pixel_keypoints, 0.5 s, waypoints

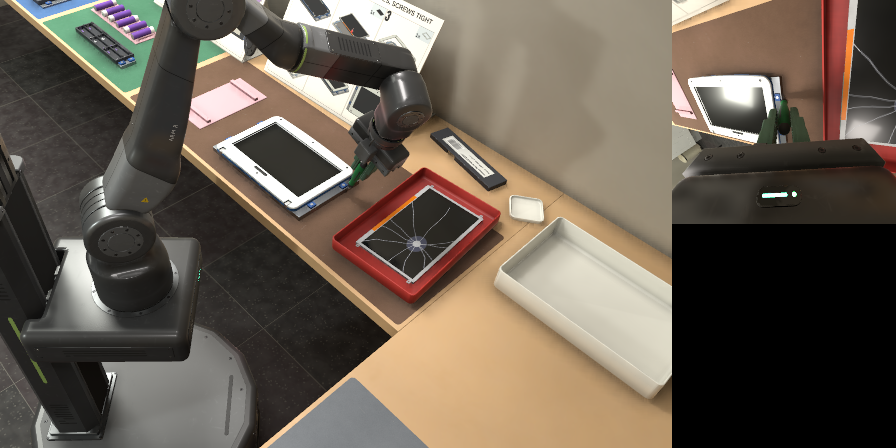R 51 -109 1228, -30 42 86, 61 77 -17, 17. Base. Camera 900, 5 -69 -72

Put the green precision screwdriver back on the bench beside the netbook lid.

R547351486520401482530418481 B500500500
